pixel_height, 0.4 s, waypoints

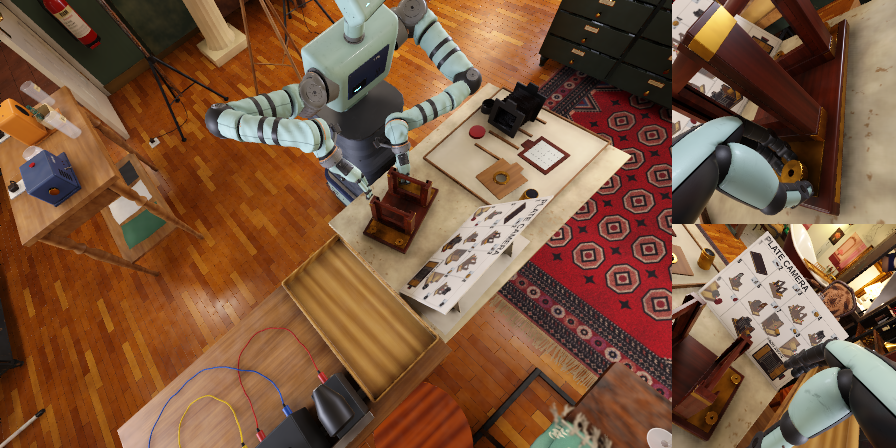R -93 745 455, 0 100 0, 77 0 -64, 81, tips 13 -10 103, 18 89 104, 3 90 105. L 54 998 622, 0 100 -1, -25 1 97, 20, tips 18 -23 104, 20 -57 106, 4 -54 105. Base. Camera 1037, -18 89 41, 98 20 0

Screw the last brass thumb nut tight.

R355185291500500500500t500500500 L402177039500500500511t496505500i500496499m501492500 B500501500
